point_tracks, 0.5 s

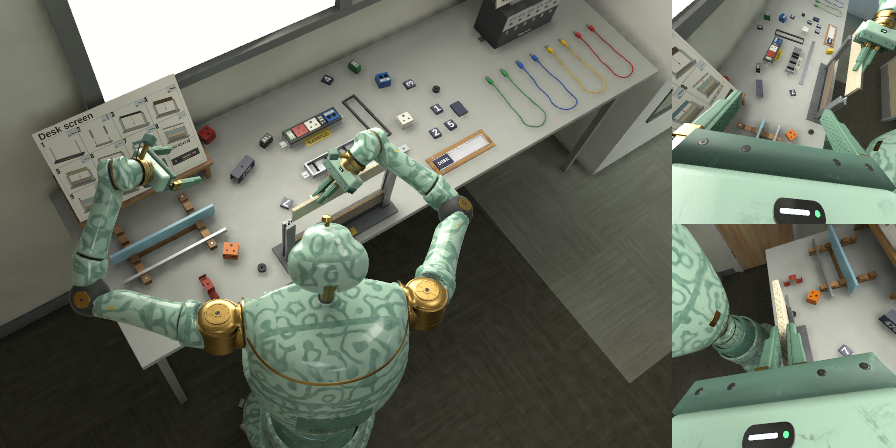R -47 -75 1841, -68 66 33, -56 -75 36, 9. L -395 -149 1707, 52 -18 83, 69 67 -29, 110. Base. Camera 2642, 8 -46 -88
0: (347.8, 165.9, 1.802)
1: (321.0, 199.8, 1.836)
2: (315.1, 192.0, 1.847)
10: (144.2, 169.8, 1.607)
11: (196.0, 181.0, 1.688)
12: (164.4, 148.3, 1.725)
base: (0.000, 0.000, 0.000)

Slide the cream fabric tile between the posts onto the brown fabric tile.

0: (346.8, 170.3, 1.822)
1: (319.1, 202.4, 1.857)
2: (315.1, 197.0, 1.864)
10: (144.5, 169.8, 1.606)
11: (196.3, 181.1, 1.687)
12: (164.7, 148.3, 1.725)
